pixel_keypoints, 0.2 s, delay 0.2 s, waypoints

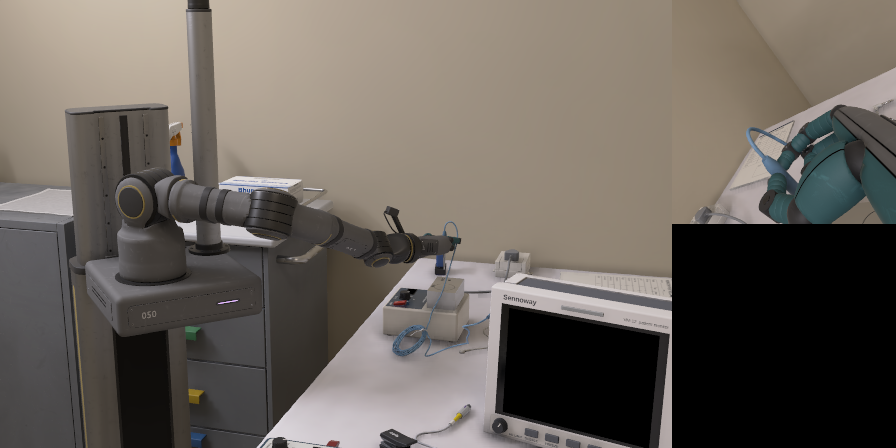R 248 35 2050, 34 -9 93, 94 12 -33, 0, tips 15 29 90, 16 46 92, 6 38 53. Camera 739, -1 -97 -24

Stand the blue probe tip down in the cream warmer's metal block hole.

R602537509612528508618529509t501507497i501493496m500500501
